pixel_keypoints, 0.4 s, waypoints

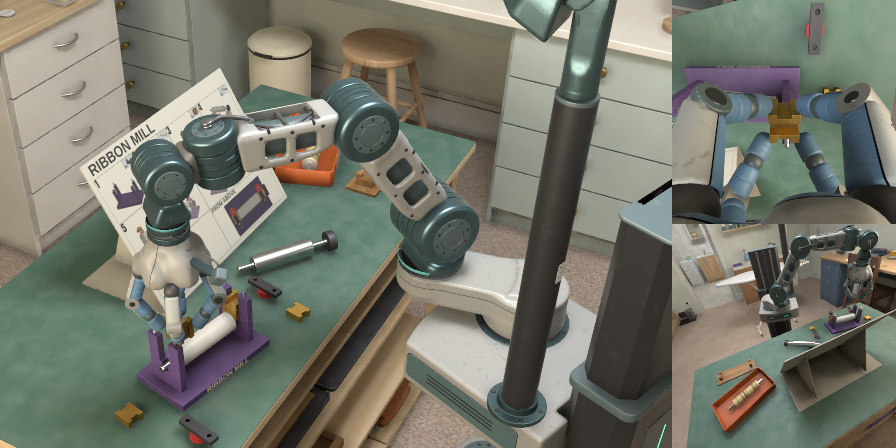R -235 143 1368, -2 81 59, -99 4 -9, 38, tips 0 -28 157, 29 0 157, 0 29 157, -28 0 157. Base. Camera 1090, 2 -81 -59

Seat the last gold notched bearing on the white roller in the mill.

R318550517340641516311643517t500506497i489500496m500489496r511500496
